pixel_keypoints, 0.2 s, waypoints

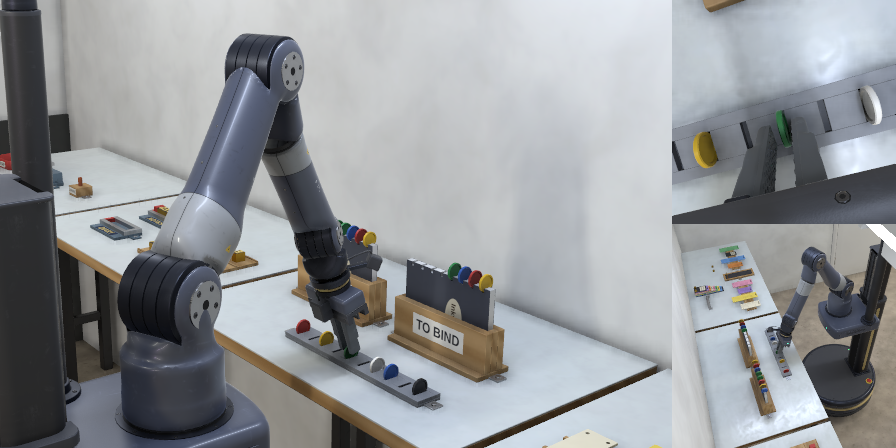R 23 213 1784, 23 86 45, 62 23 -75, 16. Base. Camera 1569, 1 -96 -28

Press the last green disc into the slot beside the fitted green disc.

R497597501 B500500500
